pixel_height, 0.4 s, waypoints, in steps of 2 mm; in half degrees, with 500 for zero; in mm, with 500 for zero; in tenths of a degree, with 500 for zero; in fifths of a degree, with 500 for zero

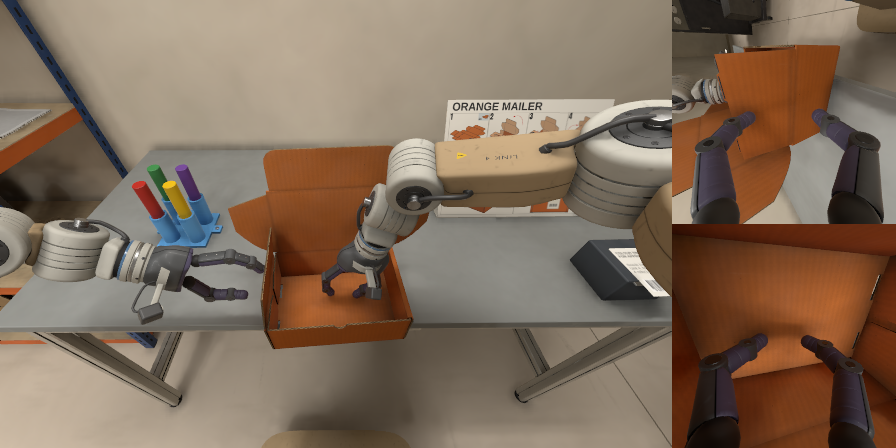R 19 494 295, -27 96 -1, -96 -27 -6, 39, tips 0 -27 145, 0 28 147. L -153 401 259, 85 51 12, -51 86 -7, 67, tips 0 41 146, 0 -42 147. Base. Head 0 45. Camera 1299, 0 71 71, 100 0 0

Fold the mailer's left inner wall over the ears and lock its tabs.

R343293398500500502511t500490503i500500500 L268276449496508534501t500499500i500499499 B500501500 E503501
